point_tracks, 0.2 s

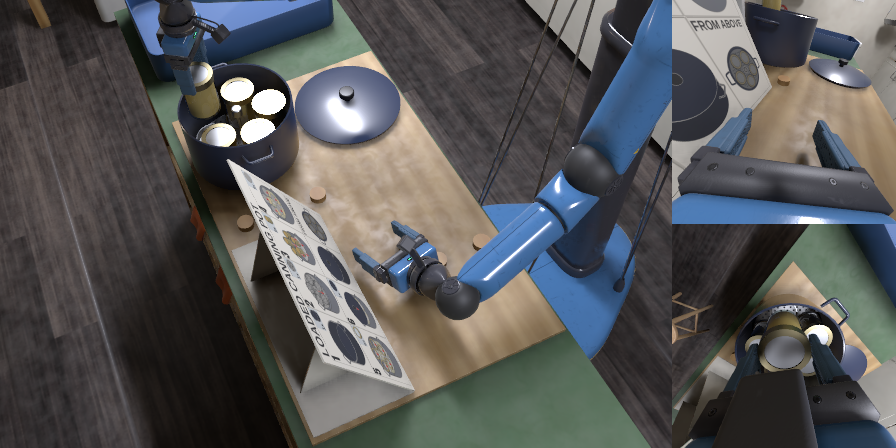R -280 -295 1527, 6 56 83, 21 -82 54, 68. L 81 35 1479, -57 -41 72, 78 -54 31, 86. Base. Camera 1288, -6 -57 -82
0: (179.6, 27.1, 1.428)
1: (186.3, 89.9, 1.503)
2: (200.0, 58.1, 1.551)
10: (417.7, 269.8, 1.394)
11: (398.5, 226.6, 1.496)
12: (356.1, 256.7, 1.463)
base: (0.000, 0.000, 0.000)

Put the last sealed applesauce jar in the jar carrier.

0: (183.4, 38.3, 1.451)
1: (190.5, 97.8, 1.529)
2: (202.4, 69.8, 1.571)
10: (418.1, 269.7, 1.393)
11: (398.8, 226.5, 1.496)
12: (356.4, 256.6, 1.463)
